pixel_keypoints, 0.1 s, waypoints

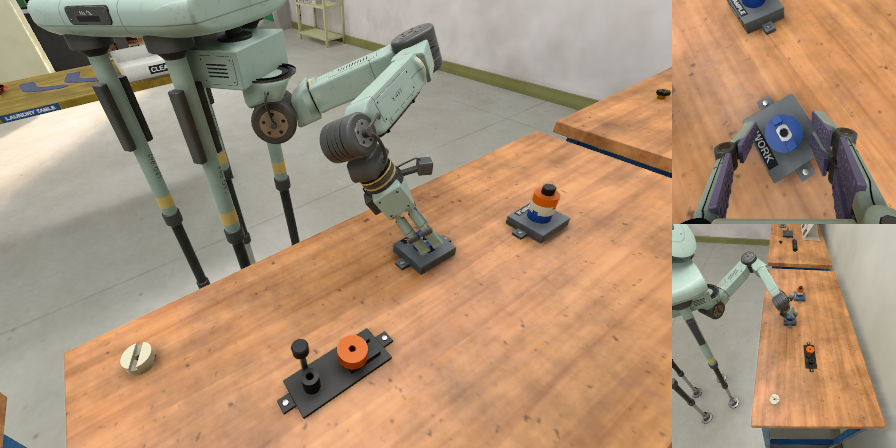R 169 13 687, 61 60 52, 3 63 -77, 62. Camera 519, -7 -77 -63

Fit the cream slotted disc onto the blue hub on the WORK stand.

R544428475577475473581521461
